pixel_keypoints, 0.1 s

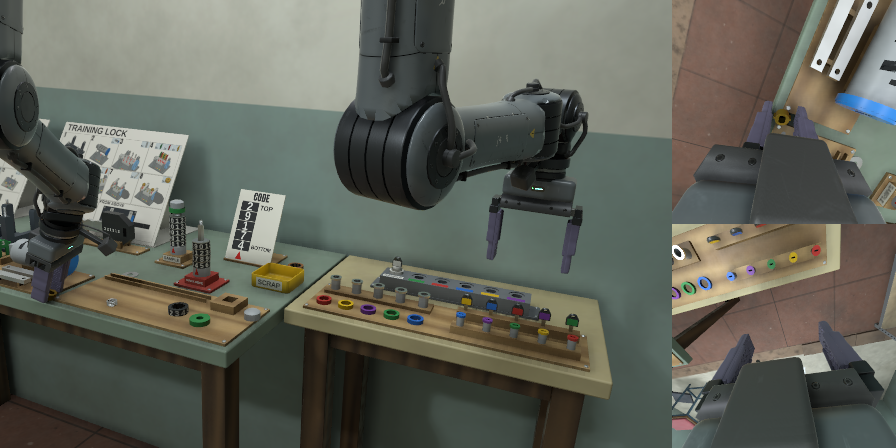R 286 48 798, -5 96 27, 90 16 -40, 94. L -544 123 1011, -37 85 38, 17 -34 92, 33. Base. Camera 1244, 5 -96 -27

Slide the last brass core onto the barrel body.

R702429500 L224516501216592485210599515 B500500500
